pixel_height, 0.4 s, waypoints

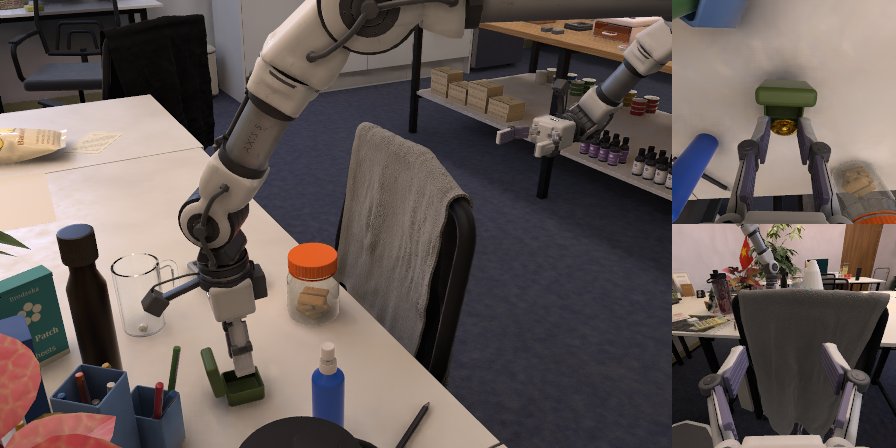R 356 422 1170, -78 0 -63, -63 0 78, 78. L -129 552 688, 7 100 3, -36 0 93, 30. Camera 617, 0 46 89, 100 0 0

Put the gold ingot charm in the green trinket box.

R518143194500500500500 L239356062500500500494
